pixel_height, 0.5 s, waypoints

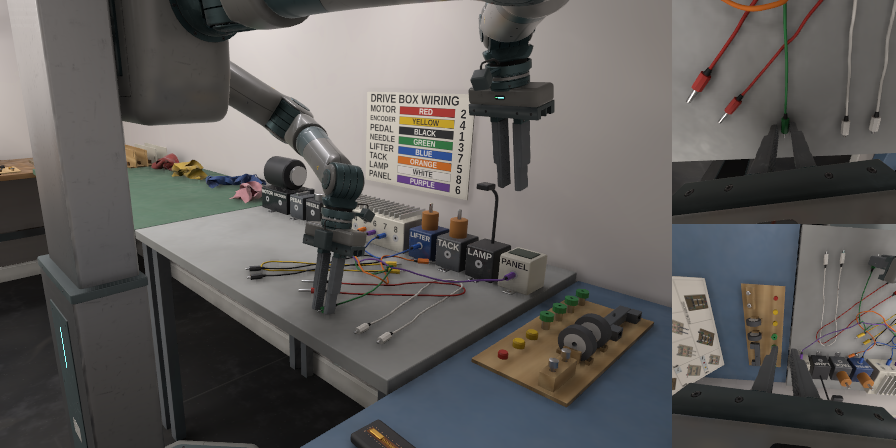R 308 166 839, 19 97 15, -60 -1 80, 23. L -24 445 923, -15 97 -18, 76 0 -66, 22. Base. Camera 460, 0 28 96, 100 0 0

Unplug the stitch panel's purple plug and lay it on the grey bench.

R511188276499499500500 L321275077500500500500 B500500500
